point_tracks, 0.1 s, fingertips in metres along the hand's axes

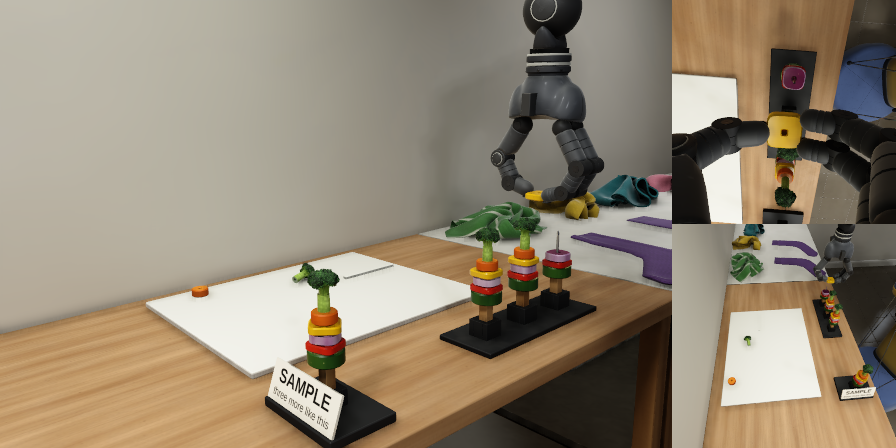R 301 -39 894, 2 97 24, 62 18 -76, 26, tips 0 -25 158, 15 24 160, -15 24 160. Camera 349, -4 -98 -21
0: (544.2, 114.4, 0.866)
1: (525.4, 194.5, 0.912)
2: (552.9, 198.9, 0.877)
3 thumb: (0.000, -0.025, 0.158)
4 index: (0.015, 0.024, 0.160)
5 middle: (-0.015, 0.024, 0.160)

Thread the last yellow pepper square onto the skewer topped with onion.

0: (552.4, 134.6, 0.875)
1: (538.5, 214.0, 0.915)
2: (557.1, 217.3, 0.891)
3 thumb: (0.000, -0.012, 0.151)
4 index: (0.015, 0.012, 0.155)
5 middle: (-0.015, 0.012, 0.155)
